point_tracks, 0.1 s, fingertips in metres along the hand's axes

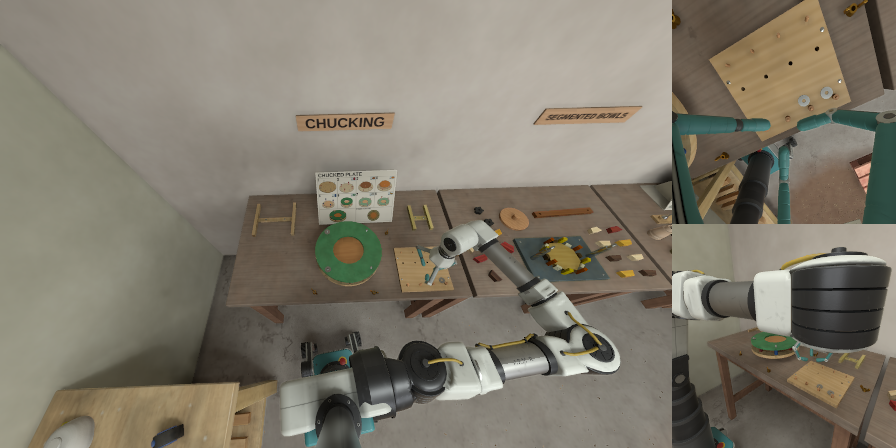R 383 203 947, 0 53 85, 58 69 -43, 40, tips 0 -27 168, 22 13 167, -23 13 168. Base. Head -10 58. Camera 1007, -1 -53 -85
0: (436.5, 260.1, 0.845)
1: (420.3, 265.6, 0.960)
2: (430.9, 276.7, 0.934)
3 thumb: (0.000, -0.027, 0.168)
4 index: (0.022, 0.013, 0.167)
5 middle: (-0.023, 0.013, 0.168)
base: (0.000, 0.000, 0.000)
head: (-0.174, 1.012)

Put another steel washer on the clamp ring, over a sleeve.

0: (444.6, 264.1, 0.875)
1: (428.0, 269.1, 0.990)
2: (438.5, 279.9, 0.964)
3 thumb: (0.000, -0.027, 0.167)
head: (-0.173, 1.012)
